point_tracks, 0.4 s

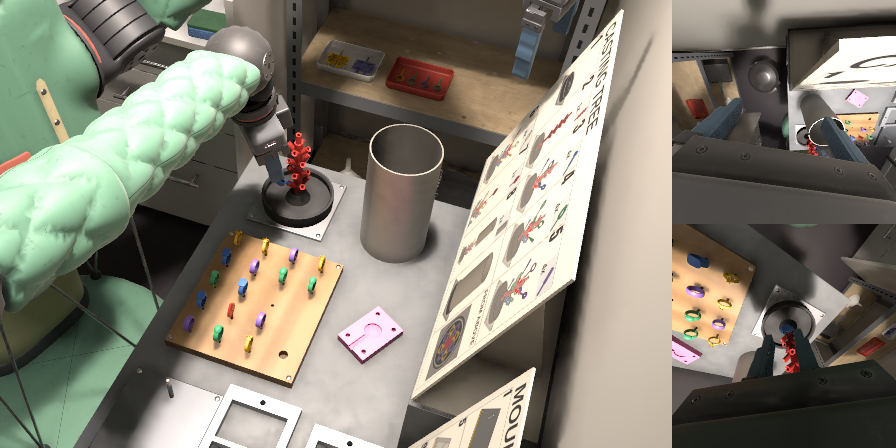R -95 -86 1106, 13 55 83, -40 -74 55, 28. L 267 -231 974, -5 65 76, -58 60 -55, 110. Camera 899, 5 -65 -76
0: (252.6, 109.1, 1.006)
1: (276.2, 175.4, 1.093)
2: (264.7, 152.9, 1.119)
10: (568.3, -40.6, 0.883)
11: (519.6, 68.9, 0.938)
12: (562.7, 21.6, 1.009)

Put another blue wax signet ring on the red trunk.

0: (275.6, 149.9, 0.959)
1: (254.9, 212.8, 1.045)
2: (257.6, 184.3, 1.070)
10: (568.7, -39.9, 0.882)
11: (520.0, 69.6, 0.938)
12: (563.1, 22.1, 1.009)
